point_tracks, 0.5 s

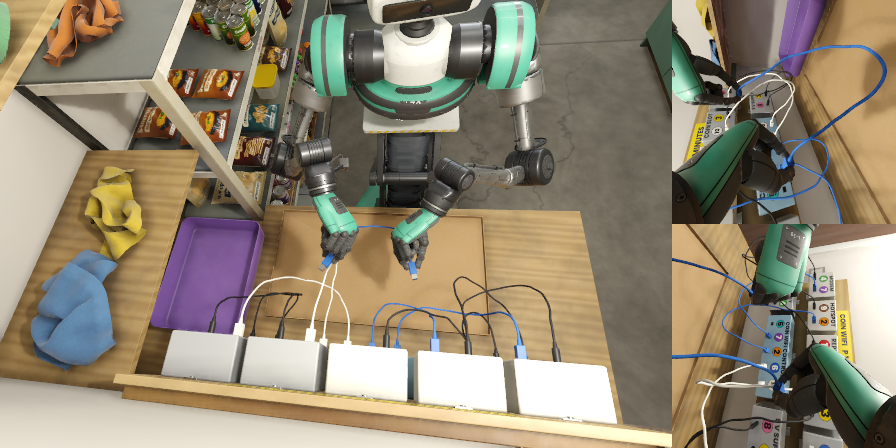R -11 68 765, -28 86 42, 78 46 -43, 3, tips 16 34 124, 16 58 126, 7 45 62, -10 42 56, -22 42 51. L 174 92 811, 18 93 33, 98 -17 -5, 2, tips 15 -35 124, 16 -59 125, 7 -45 63, -11 -43 56, -22 -42 51. Base. Camera 1034, -14 -41 -90
0: (346.4, 205.5, 0.714)
1: (326.1, 251.8, 0.770)
2: (334.2, 257.1, 0.760)
3: (0.016, 0.034, 0.124)
4: (0.016, 0.058, 0.126)
5: (0.007, 0.045, 0.062)
6: (-0.010, 0.042, 0.056)
7: (-0.022, 0.042, 0.051)
10: (405.2, 214.0, 0.771)
11: (415.8, 262.2, 0.810)
12: (406.1, 263.8, 0.811)
13: (0.015, -0.035, 0.124)
14: (0.016, -0.059, 0.125)
15: (0.007, -0.045, 0.063)
16: (-0.011, -0.043, 0.056)
17: (-0.022, -0.042, 0.051)
base: (0.000, 0.000, 0.000)

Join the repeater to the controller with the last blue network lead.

0: (351.1, 235.2, 0.646)
1: (341.7, 290.8, 0.691)
2: (351.6, 293.0, 0.686)
3: (0.017, 0.051, 0.118)
4: (0.018, 0.040, 0.119)
5: (0.007, 0.045, 0.063)
6: (-0.011, 0.042, 0.056)
7: (-0.022, 0.041, 0.052)
10: (407.3, 259.4, 0.728)
11: (408.6, 309.5, 0.769)
12: (399.3, 308.8, 0.771)
13: (0.017, -0.052, 0.118)
14: (0.019, -0.043, 0.119)
